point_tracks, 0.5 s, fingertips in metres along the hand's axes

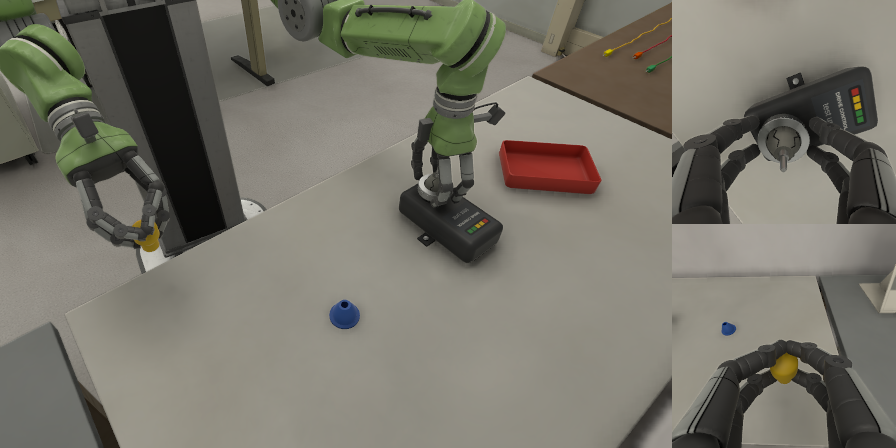R -246 9 565, 52 85 0, -76 47 -44, 0, tips 20 -2 144, 18 7 146, -18 14 146, -18 -15 146. L 174 -68 757, 1 69 72, 27 69 -67, 55, tips 18 35 146, 18 -36 147, -18 -35 146, -18 36 146. Base. Camera 1354, -1 -69 -72
0: (94.5, 150.7, 0.564)
1: (150.8, 226.5, 0.569)
2: (136.0, 233.9, 0.560)
3 thumb: (0.020, -0.002, 0.144)
4 index: (0.018, 0.007, 0.146)
5 middle: (-0.018, 0.014, 0.146)
6 ring: (-0.018, -0.015, 0.146)
10: (448.5, 123.9, 0.670)
11: (445.7, 197.7, 0.732)
12: (427.2, 170.2, 0.782)
13 thumb: (0.018, 0.035, 0.146)
14 index: (0.018, -0.036, 0.147)
15 middle: (-0.018, -0.035, 0.146)
16 ring: (-0.018, 0.036, 0.146)
base: (0.000, 0.000, 0.000)

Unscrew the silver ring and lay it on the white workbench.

3 thumb: (0.019, 0.016, 0.133)
4 index: (0.018, -0.027, 0.124)
5 middle: (-0.018, -0.019, 0.127)
6 ring: (-0.018, 0.021, 0.126)
10: (448.4, 124.0, 0.670)
11: (441.2, 191.4, 0.743)
12: (430.8, 176.0, 0.771)
13 thumb: (0.018, 0.000, 0.134)
14 index: (0.018, 0.013, 0.125)
15 middle: (-0.018, 0.013, 0.126)
16 ring: (-0.018, -0.012, 0.125)
